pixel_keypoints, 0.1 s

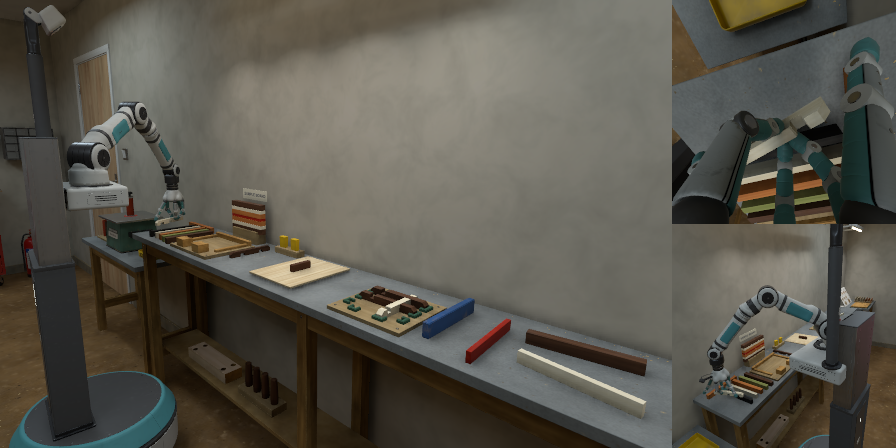R -874 -37 2241, -1 98 20, 91 9 -41, 11, tips 0 -13 145, 98 -32 141, 7 11 145, -7 12 145, -97 -31 142. Base. Camera 484, 1 -98 -19

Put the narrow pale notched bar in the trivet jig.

R337448498338481496340481499t500522484i502499499m492481487r508483488l501500500
